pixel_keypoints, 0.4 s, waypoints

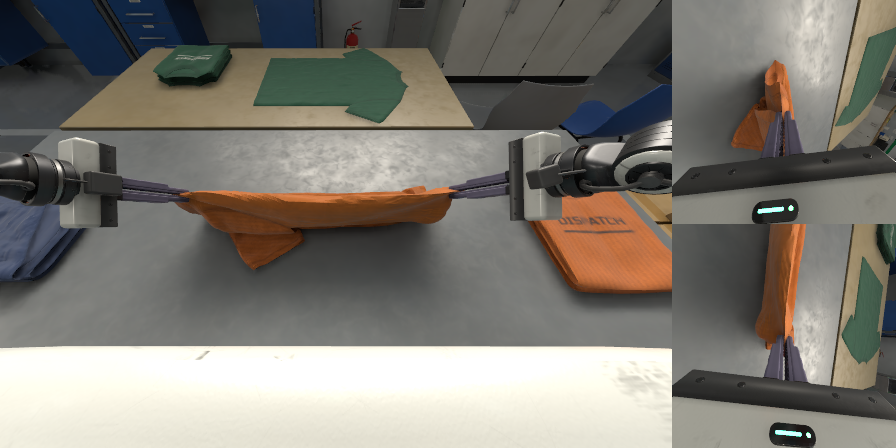R 262 -69 485, -35 1 93, -2 -100 0, 4. L -332 -60 478, 34 -1 94, -2 -100 0, 4. Base. Head 0 56. Camera 519, 0 -56 -83

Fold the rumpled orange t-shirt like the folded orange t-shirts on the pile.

R678478528617487520617476519 L277487526347481518348493518 B500500500 E500500
